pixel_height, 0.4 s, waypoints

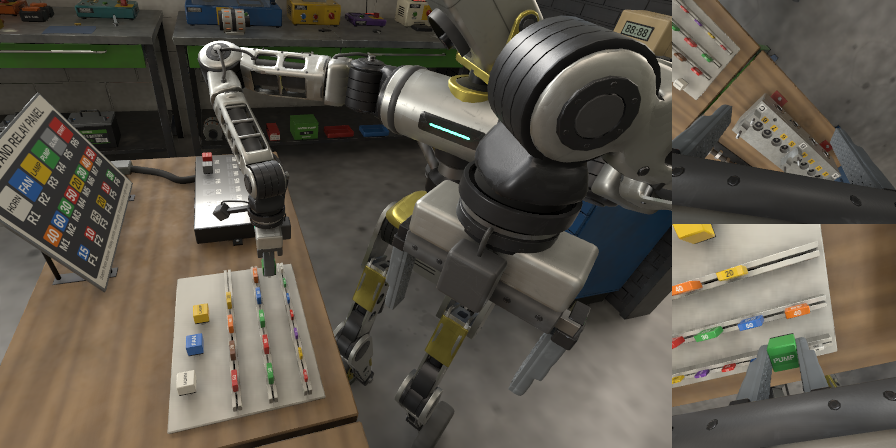R -99 572 572, -1 100 0, -23 0 97, 27. L 123 267 198, 0 100 0, 75 0 -66, 110. Base. Camera 634, 5 62 78, 100 -8 0

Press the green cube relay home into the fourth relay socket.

R242219082500499499473 L453330368 B500500500
